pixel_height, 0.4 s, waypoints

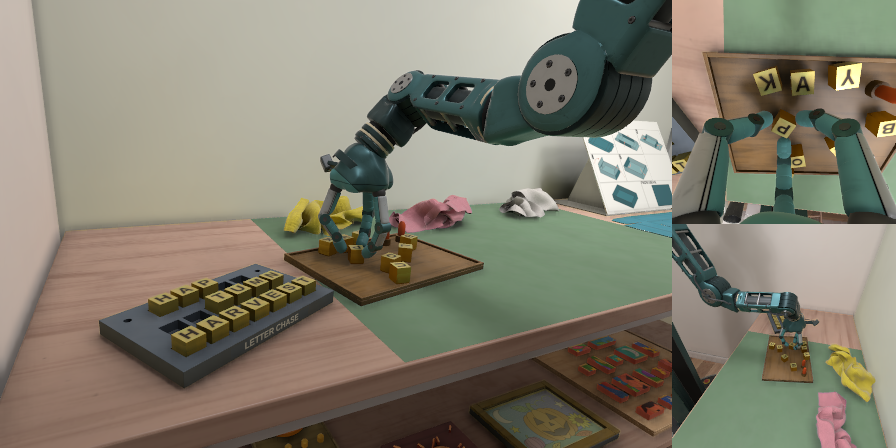R 46 210 653, 0 100 0, 99 0 16, 33, tips 0 -24 152, 22 13 153, -21 12 153. Camera 248, 1 26 96, 100 -6 0

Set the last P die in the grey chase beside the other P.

R356244036500500500494t500503500i496497500m504498500
